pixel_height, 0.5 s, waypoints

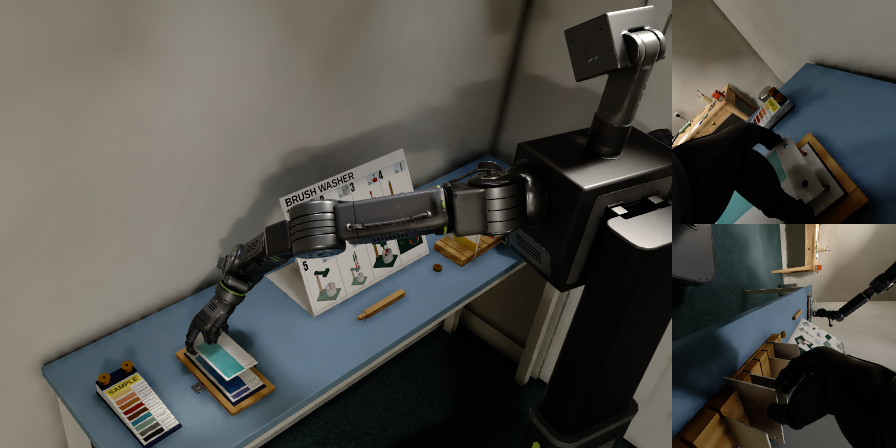R 569 1065 1574, -49 71 51, -72 0 -69, 19, tips 13 24 104, 20 55 105, 5 55 105, -8 33 55, -18 33 50. L -190 1102 1079, 3 100 3, 74 -4 68, 74, tips 14 3 104, 20 -85 105, 6 -81 105, -9 -35 48, -18 -35 44. Base. Camera 1157, 5 58 81, 100 -8 0

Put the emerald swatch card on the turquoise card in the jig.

R507222078500500500500t500500500i500500500m500500500r500500500l500500500 L206338050502500500485t501490501i500508501m500502500r500500500l500500500 B500500500
